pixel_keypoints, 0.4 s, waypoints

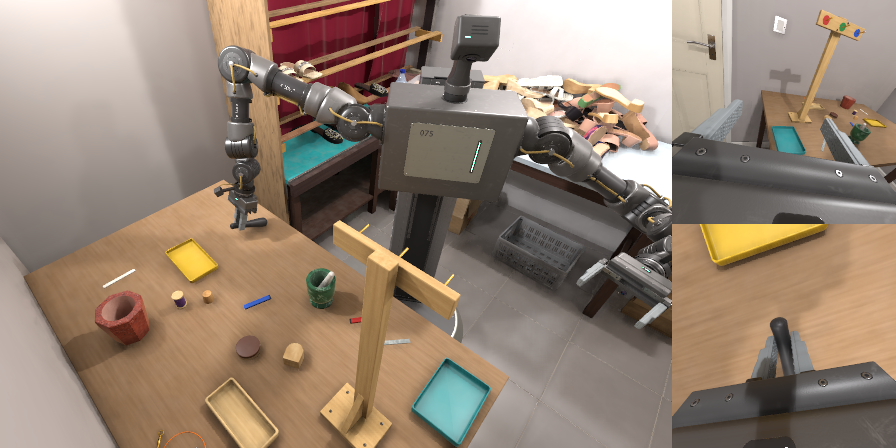R -338 2 1284, -24 85 48, -67 -50 56, 20. L 562 155 748, -85 40 -36, -53 -58 62, 110. Base. Camera 912, 1 -75 -66

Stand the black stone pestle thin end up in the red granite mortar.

R399435440390488432387483423 L804573500 B500500500
